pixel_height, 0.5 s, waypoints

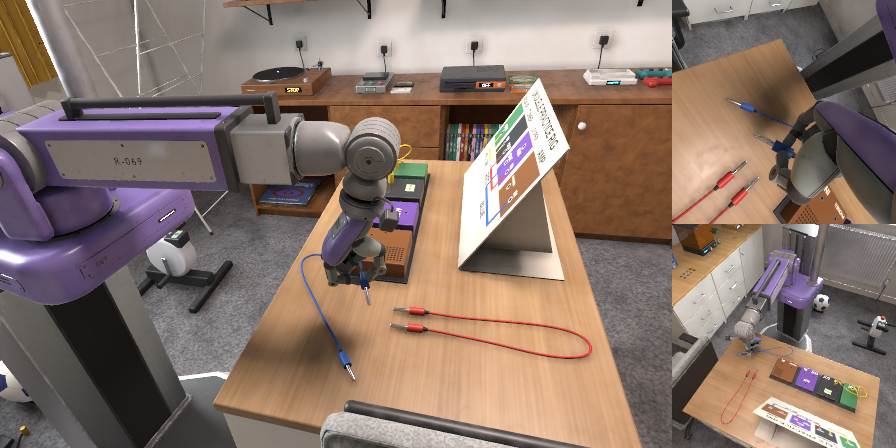R 8 444 515, 40 91 10, -91 40 -1, 0, tips 19 37 104, 19 58 103, 7 32 69, -8 29 64, -17 31 56. Base. Camera 550, -5 54 84, 100 9 0

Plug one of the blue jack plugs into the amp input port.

R364243143543510486501t502520484i505481485m500500501r500500499l501500501 B500500500
